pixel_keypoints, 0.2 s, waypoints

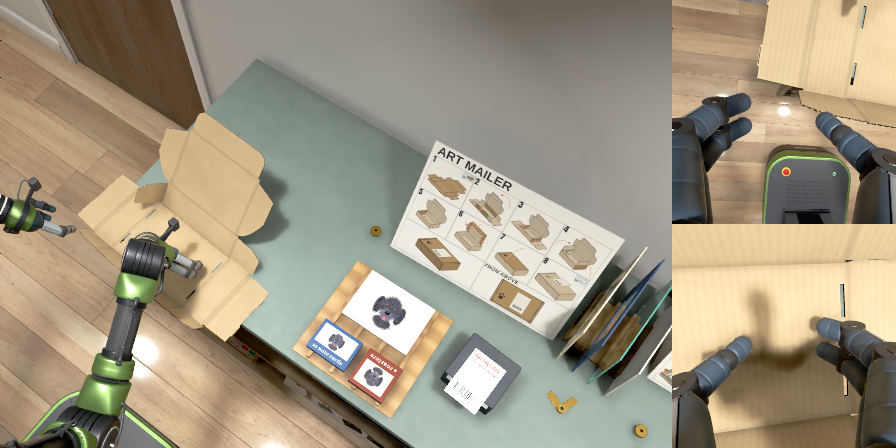R -353 82 1501, 35 21 91, 77 49 -41, 55, tips 0 -37 145, 12 35 146, -12 35 146. L -632 -7 1475, 30 10 95, 82 49 -31, 55, tips 0 37 145, 12 -36 147, -12 -36 147. Base. Camera 2207, 0 -44 -90

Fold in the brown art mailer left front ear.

R318541508336542509361570505t500489501i500500500m500500500 L185511517236529516211504516t500501500i500501500m500501500 B500500500
